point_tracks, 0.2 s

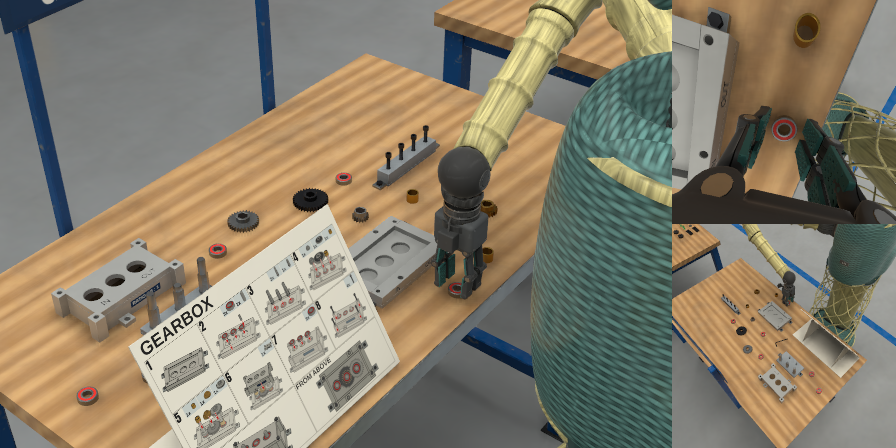R 221 98 1868, 3 80 60, 77 37 -52, 44. Base. Camera 1242, -2 -80 -60
0: (460.0, 224.3, 1.796)
1: (442.4, 270.3, 1.885)
2: (471.9, 284.2, 1.851)
base: (0.000, 0.000, 0.000)

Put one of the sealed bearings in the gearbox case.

0: (460.1, 228.4, 1.800)
1: (442.3, 274.0, 1.889)
2: (471.8, 288.1, 1.856)
